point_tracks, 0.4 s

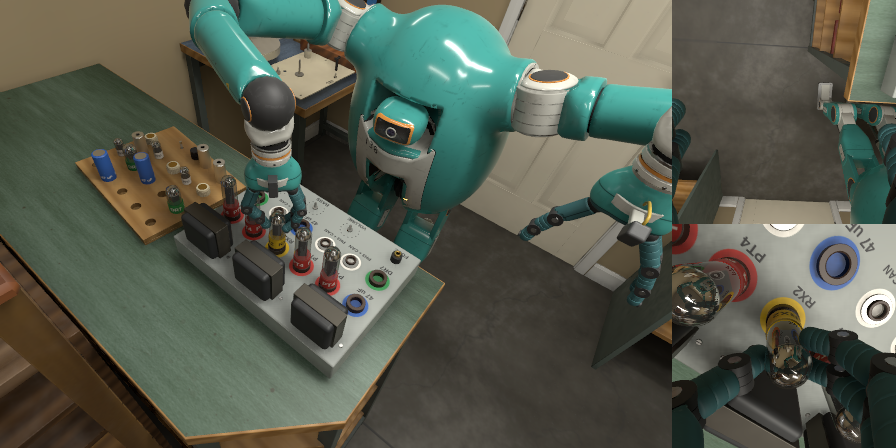R -109 -4 697, -7 68 73, 99 -4 14, 19, tips 0 -18 144, 12 18 146, -12 18 146. L 333 49 521, -11 68 73, -79 -51 35, 126, tips 0 75 145, 12 -74 147, -12 -74 147. Base. Camera 650, 11 -68 -73
0: (271.8, 168.7, 0.610)
1: (264.1, 221.1, 0.694)
2: (285.7, 220.2, 0.700)
3: (0.000, -0.018, 0.144)
4: (0.012, 0.018, 0.146)
5: (-0.012, 0.018, 0.146)
10: (641.1, 194.7, 0.434)
11: (528.3, 231.6, 0.547)
12: (637.6, 289.6, 0.496)
13: (0.000, 0.075, 0.145)
14: (0.012, -0.074, 0.147)
15: (-0.012, -0.074, 0.147)
base: (0.000, 0.000, 0.000)

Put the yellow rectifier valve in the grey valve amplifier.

0: (271.8, 177.3, 0.623)
1: (268.5, 227.3, 0.709)
2: (281.4, 226.8, 0.712)
3: (0.000, 0.008, 0.131)
4: (0.012, -0.004, 0.137)
5: (-0.012, -0.003, 0.137)
10: (640.8, 195.2, 0.434)
11: (528.1, 232.0, 0.547)
12: (637.3, 290.1, 0.496)
